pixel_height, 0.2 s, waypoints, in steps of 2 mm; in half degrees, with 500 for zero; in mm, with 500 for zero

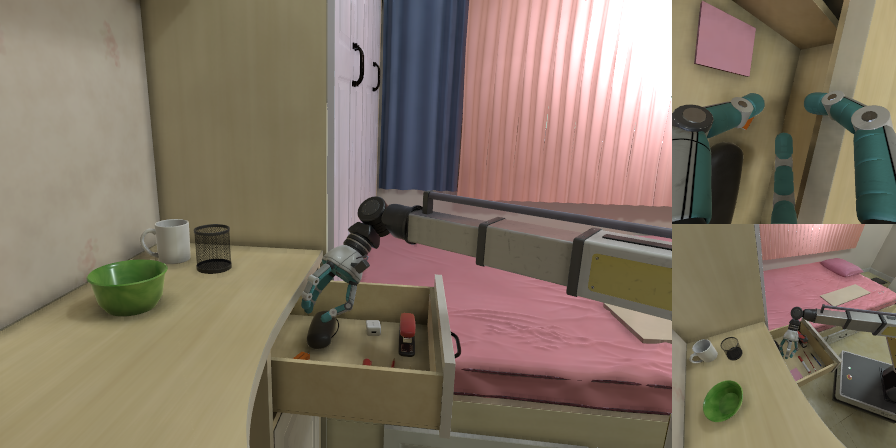R -43 423 918, -55 70 -45, -83 -44 35, 41, tips 0 -28 146, 25 14 147, -25 14 147. Camera 1147, 0 25 97, 100 0 0

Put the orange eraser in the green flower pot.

R314319349499500502499t500499500i500500500m500500499
